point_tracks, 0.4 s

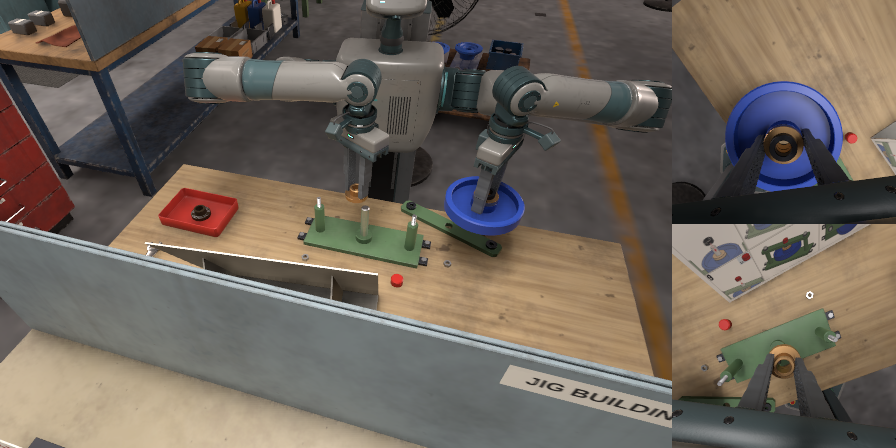R 48 -83 977, 0 71 70, -69 -51 52, 31. L 331 -54 935, 1 71 70, -64 55 -54, 56. Base. Camera 813, -1 -71 -70
0: (357.4, 143.7, 0.893)
1: (363.6, 192.4, 0.964)
2: (347.9, 182.3, 0.990)
10: (497.5, 154.1, 0.850)
11: (475.8, 207.6, 0.914)
12: (490.9, 190.1, 0.955)
base: (0.000, 0.000, 0.000)

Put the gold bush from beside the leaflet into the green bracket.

0: (367.7, 152.5, 0.915)
1: (371.8, 198.5, 0.988)
2: (359.3, 190.4, 1.010)
10: (497.3, 153.3, 0.849)
11: (476.8, 205.7, 0.916)
12: (489.9, 190.5, 0.951)
